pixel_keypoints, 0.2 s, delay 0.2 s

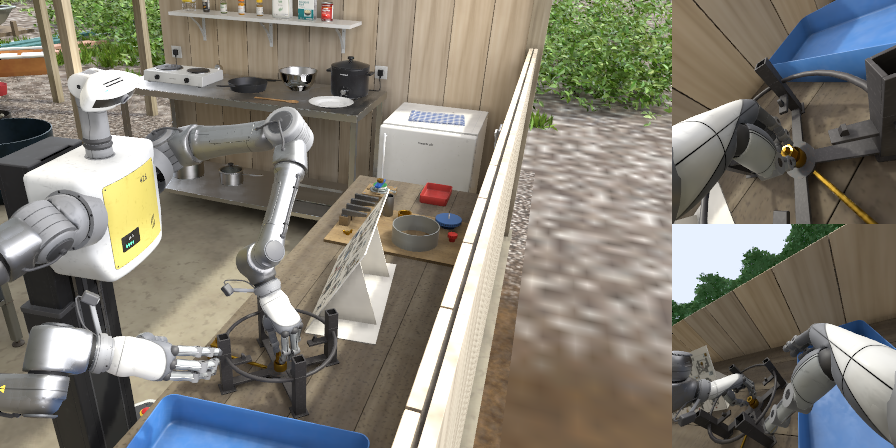R -278 230 1044, 37 10 92, 90 22 -39, 104, tips 9 -10 133, 25 112 135, 7 113 135, -11 113 131. L -130 308 1323, -2 89 45, -69 -34 64, 11, tips 16 -36 134, 25 -65 135, 7 -61 134, -11 -47 60. Base. Camera 933, 3 -89 -45

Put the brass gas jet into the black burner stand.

R308693499t500500500i500500500r500500500 L442631498442690497445697499t496480493i498515495m500501500r500500500 B500500500
